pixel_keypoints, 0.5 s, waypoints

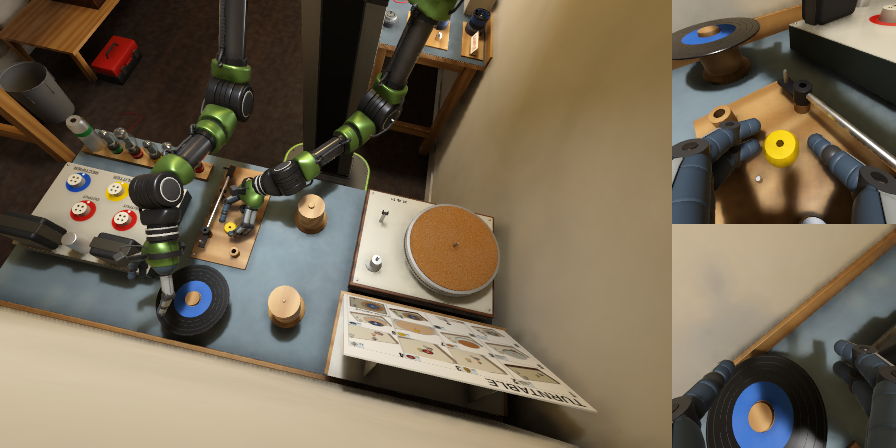R -419 149 705, -47 77 43, -69 -63 36, 98, tips 0 -58 145, 12 57 147, -12 57 147. L -309 3 910, -61 76 20, -66 -63 40, 46, tips 0 32 146, 12 -31 146, -12 -31 147. Base. Camera 889, 9 -40 -91

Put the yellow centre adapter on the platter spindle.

R326539500326624502303573498t500500500i500500500m500500500 L416452501389493497397507507t500485497i500512498m500513498 B500500500
